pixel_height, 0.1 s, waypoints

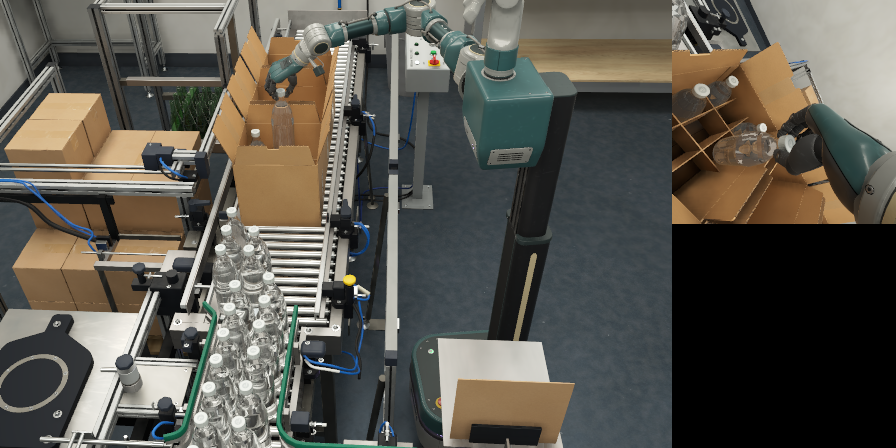R -200 1054 1869, -12 95 28, -96 -4 -28, 17, tips 15 34 123, 21 65 125, 4 65 125, -13 62 122, -27 64 110. Base. Camera 1436, -2 65 76, 100 3 0

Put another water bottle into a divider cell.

R281095376498500500485t501527488i499480492m502487493r500501500 B500500500
